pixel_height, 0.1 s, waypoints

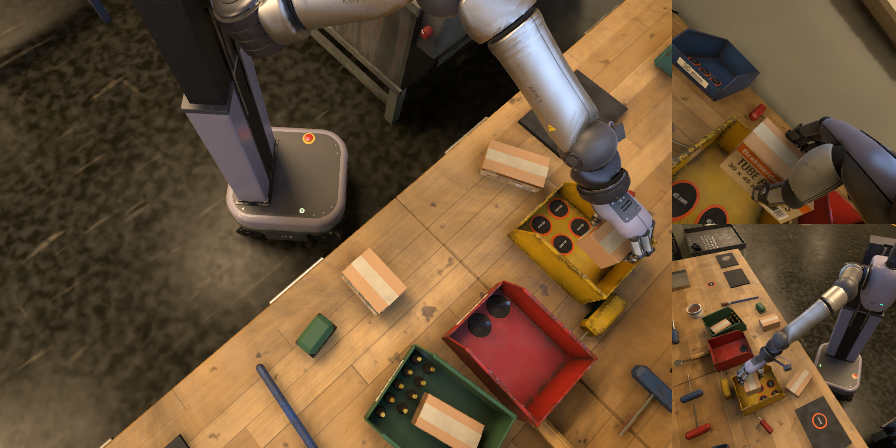R 462 646 197, 25 96 -12, 62 -25 -74, 57, tips 13 7 105, 17 79 107, 3 75 105, -11 75 102. Camera 772, 0 95 32, 100 0 0

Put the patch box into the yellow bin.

R616233126500500499485t501529495i500491501m501490499r500497500
